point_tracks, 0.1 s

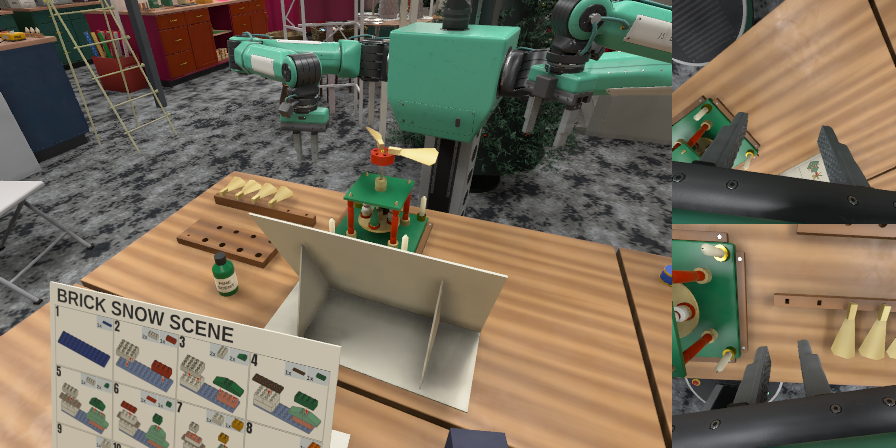R -74 -174 963, 2 84 54, -98 -9 17, 28. L 419 -184 754, 2 82 57, 36 53 -77, 70. Base. Camera 606, -3 -82 -57
0: (303.3, 108.4, 0.899)
1: (315.2, 155.8, 0.959)
2: (297.2, 154.8, 0.967)
10: (562.3, 69.2, 0.685)
11: (561.4, 139.9, 0.720)
12: (526.0, 124.6, 0.789)
base: (0.000, 0.000, 0.000)

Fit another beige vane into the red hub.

0: (286.2, 126.4, 0.942)
1: (298.4, 171.2, 1.000)
2: (281.7, 169.5, 1.011)
10: (562.1, 69.2, 0.685)
11: (561.3, 140.0, 0.720)
12: (525.9, 124.7, 0.789)
